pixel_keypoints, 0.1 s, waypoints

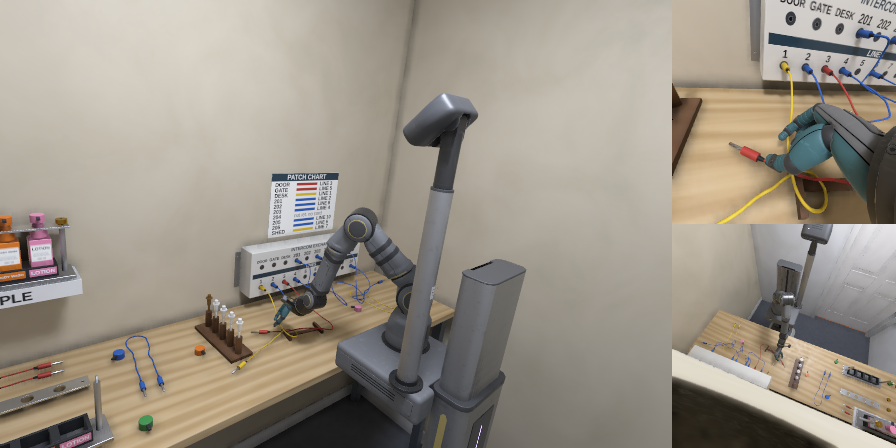R -216 350 1381, -66 74 13, -13 -28 95, 15, tips 13 20 104, 13 59 105, 5 36 62. Base. Camera 777, 11 -96 -26

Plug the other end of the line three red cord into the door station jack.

R460609501438646504439642497t500500500i500501500m500500499 B500501500
